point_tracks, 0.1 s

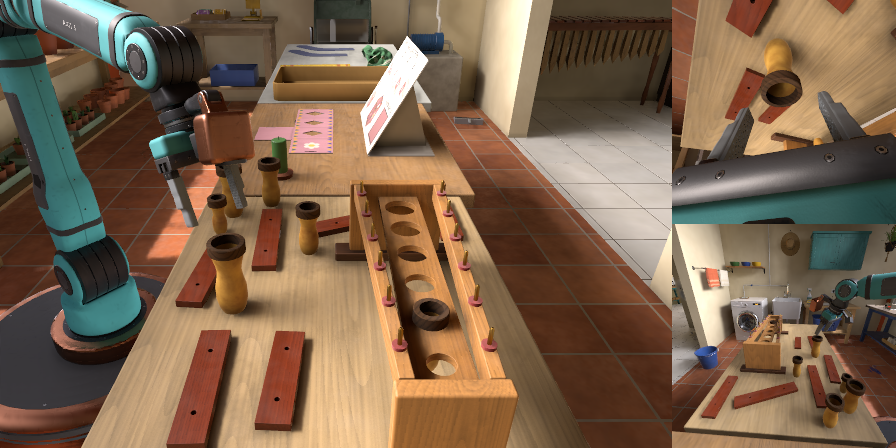R -179 -22 733, 27 94 20, 70 -34 63, 76. Camera 506, 0 -88 -48
0: (188.3, 129.7, 0.709)
1: (186.6, 219.0, 0.703)
2: (241.5, 198.4, 0.763)

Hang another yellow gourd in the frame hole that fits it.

0: (188.8, 134.7, 0.699)
1: (187.5, 225.3, 0.699)
2: (239.9, 202.8, 0.763)
